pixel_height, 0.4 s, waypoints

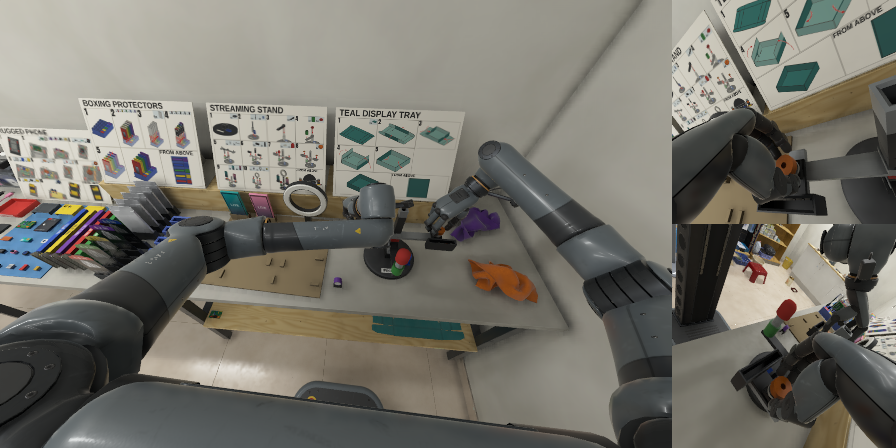R 318 528 423, 0 100 0, -96 0 -29, 31, tips 17 24 123, 26 71 124, 6 71 124, -13 40 66. L 69 528 445, 1 100 0, 34 0 -94, 30, tips 17 -24 123, 26 -70 124, 6 -71 125, -13 -40 66. Head 6 50. Camera 708, 0 77 64, 100 0 0

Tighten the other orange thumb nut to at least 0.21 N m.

R440228181500495500501t500500500i500500500m500500500r500500500 L357222181500494501499t500500500i500500500m500500500r500500500
